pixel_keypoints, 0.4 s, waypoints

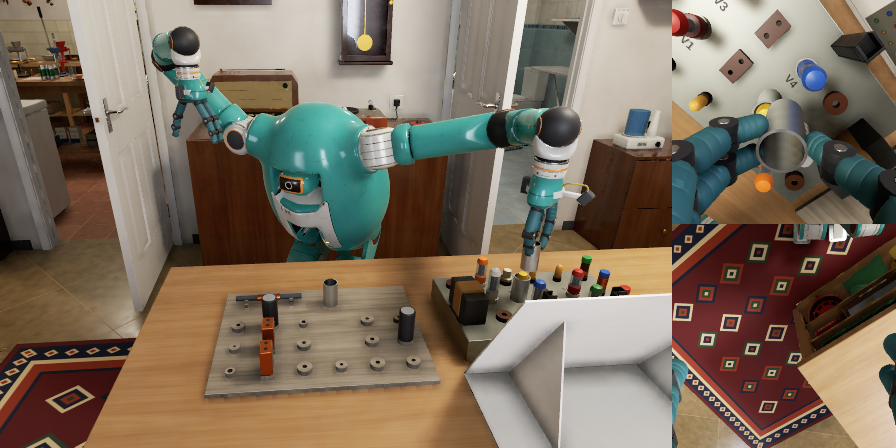R -380 -243 1244, 0 91 41, 89 19 -42, 126, tips 0 -75 146, 12 74 147, -12 74 147. L 393 40 912, 0 91 42, -63 33 -70, 24, tips 0 22 145, 12 -18 146, -12 -21 147. Base. Camera 610, 0 -91 -41

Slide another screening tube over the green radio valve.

R354297500 L780462478762551485765543474t500488496i500508498m500511497 B500500500
